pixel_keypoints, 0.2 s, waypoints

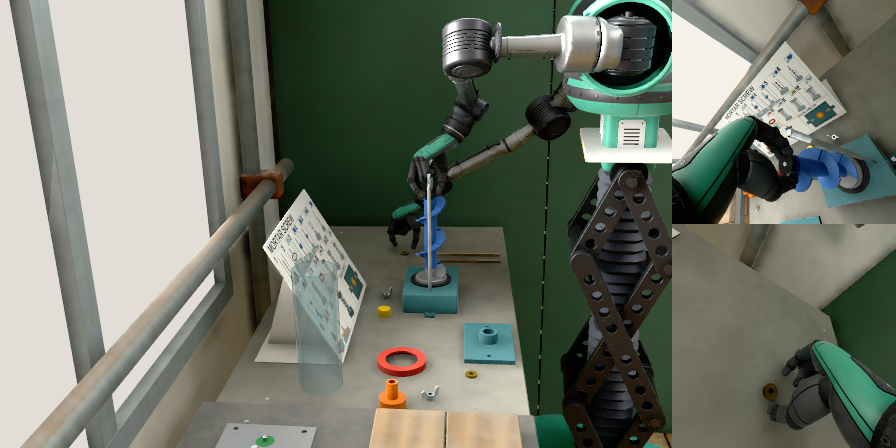R 196 56 2201, 5 95 32, -87 -12 47, 26, tips 15 18 124, 15 75 125, 6 43 74, -10 40 66, -21 39 59. L 223 -78 1823, 6 99 10, 100 -6 2, 22, tips 15 -27 124, 23 -63 125, 6 -64 125, -9 -41 58, -21 -40 52. Base. Camera 795, -5 -95 -32

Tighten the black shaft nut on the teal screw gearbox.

R566468500t500500500i500500500m500500500r500500500l499500500 L596374498598450496586449504t500485496i499509497m500505498r499499499l500500500 B500500500
